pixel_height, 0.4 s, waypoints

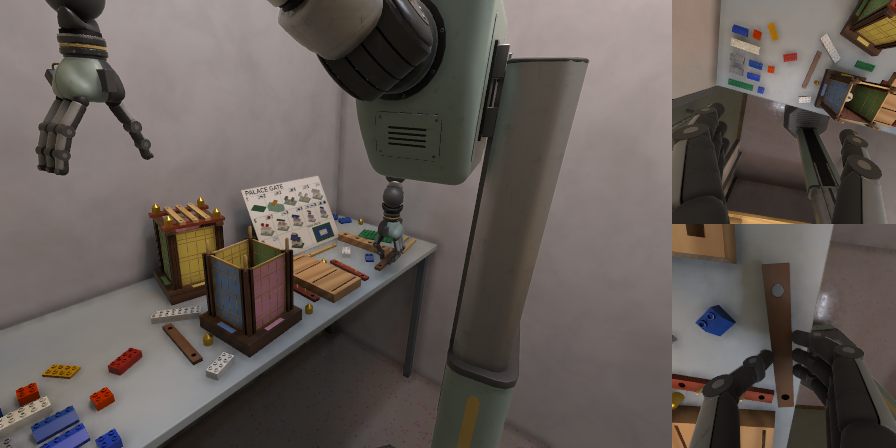R 217 550 1168, 1 100 0, 88 -1 -48, 20, tips 0 -21 145, 23 17 146, 0 16 147, -23 16 147. L -379 107 572, -1 100 1, 46 0 89, 126, tips 0 76 145, 23 -74 147, 0 -74 147, -23 -74 147. Base. Camera 604, 1 34 94, 100 -4 0

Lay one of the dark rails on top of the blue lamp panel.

R368238153500468499485t500507498i500498500m500496499r500497499 L103155498500500500500 B500500500
